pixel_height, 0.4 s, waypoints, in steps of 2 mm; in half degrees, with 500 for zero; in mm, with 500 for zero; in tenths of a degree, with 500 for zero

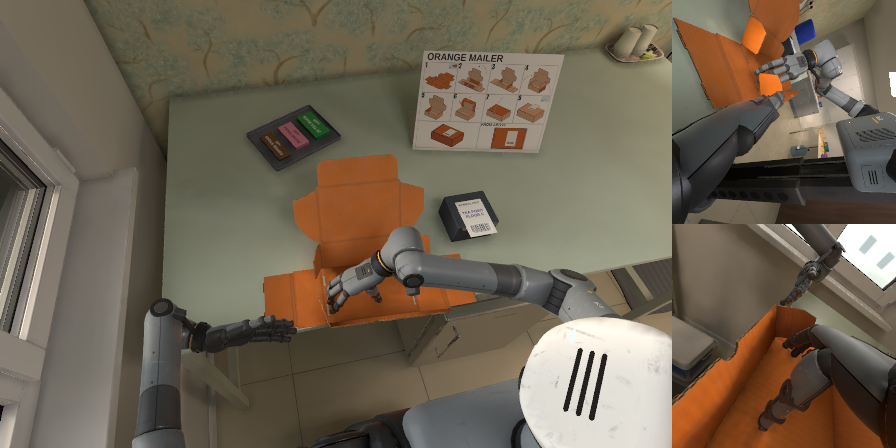R 64 919 369, -1 99 -10, -98 -3 -18, 96, tips 17 -13 122, 29 107 123, 6 103 125, -18 107 121. L -140 838 211, 73 -14 -67, -66 -39 -64, 28, tips 58 -103 74, 33 -143 96, 6 -153 101, -22 -144 97. Base. Camera 1938, 1 84 55, 100 -2 0

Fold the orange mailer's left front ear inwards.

R353305505510498499499t500500500i500500500m500507500r500500500 L262356550500500500501i500499499m500500500r500500500 B500500500
